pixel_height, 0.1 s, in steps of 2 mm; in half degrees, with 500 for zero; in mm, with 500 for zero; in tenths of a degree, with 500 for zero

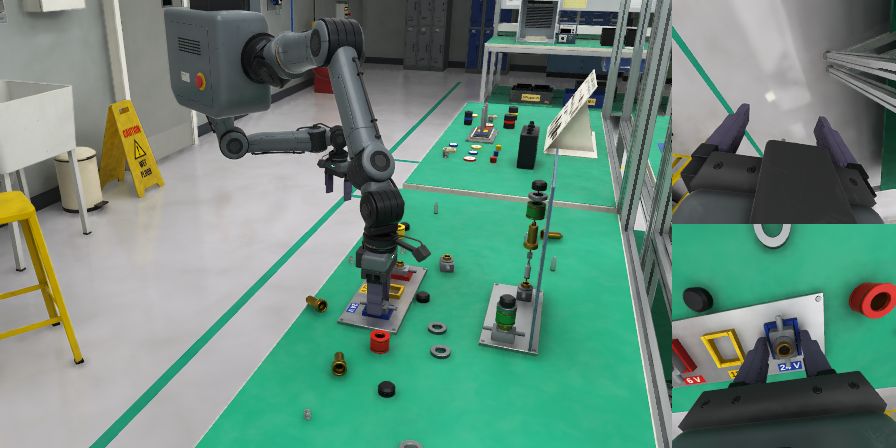R 89 636 1105, 0 100 0, -33 0 -94, 45. L 11 763 2108, 0 100 0, 62 0 -78, 94. Base. Camera 1468, 0 39 92, 100 0 0

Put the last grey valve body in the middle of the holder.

R378296422500501500500 B500500500
